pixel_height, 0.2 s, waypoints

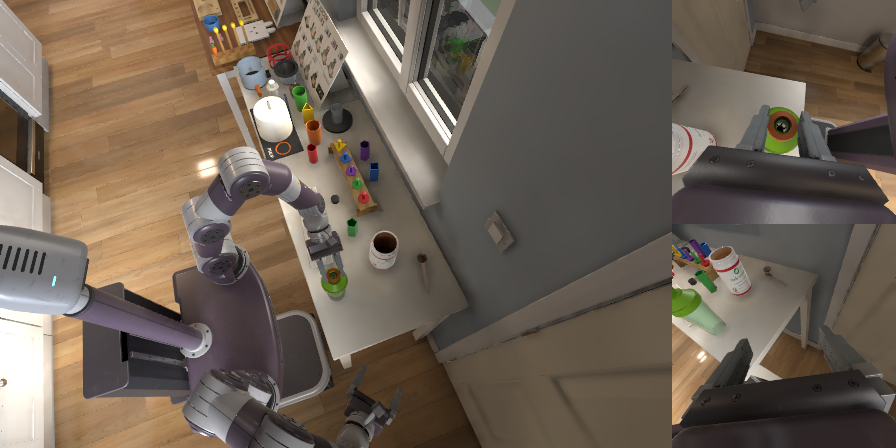R 66 1039 28, 42 58 70, 86 0 -51, 94. L -58 1022 319, 24 70 -67, -94 0 -34, 41. Base. Camera 1228, -4 90 43, 100 5 0

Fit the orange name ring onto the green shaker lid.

R379381189500498501500 L332274201482499493490 B500500500
